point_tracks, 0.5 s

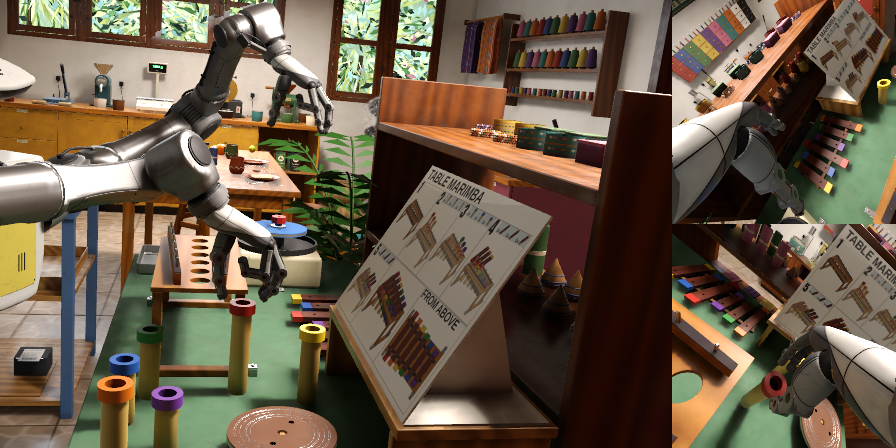R -149 106 1092, -10 97 21, 97 4 26, 49, tips 13 18 134, 25 84 135, 6 83 135, -11 43 71. L -85 -214 1457, -10 97 21, -94 -15 29, 104, tips 9 10 133, 26 -112 135, 7 -113 135, -11 -43 71. Base. Camera 521, 9 -97 -21
0: (247.7, 216.4, 1.067)
1: (220.7, 288.8, 1.083)
2: (263.9, 289.5, 1.101)
3: (0.013, 0.018, 0.134)
4: (0.025, 0.084, 0.135)
5: (0.006, 0.083, 0.135)
6: (-0.011, 0.043, 0.071)
10: (299.9, 66.0, 1.432)
11: (268.8, 119.9, 1.475)
12: (322.2, 126.3, 1.439)
13: (0.009, 0.010, 0.133)
14: (0.026, -0.112, 0.135)
15: (0.007, -0.113, 0.135)
16: (-0.011, -0.043, 0.071)
base: (0.000, 0.000, 0.000)

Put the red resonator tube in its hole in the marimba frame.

0: (247.0, 229.6, 1.073)
1: (226.6, 301.6, 1.091)
2: (257.7, 301.8, 1.104)
3: (0.015, 0.028, 0.135)
4: (0.025, 0.075, 0.135)
5: (0.007, 0.073, 0.135)
10: (300.0, 66.1, 1.432)
11: (268.9, 120.0, 1.475)
12: (322.3, 126.4, 1.439)
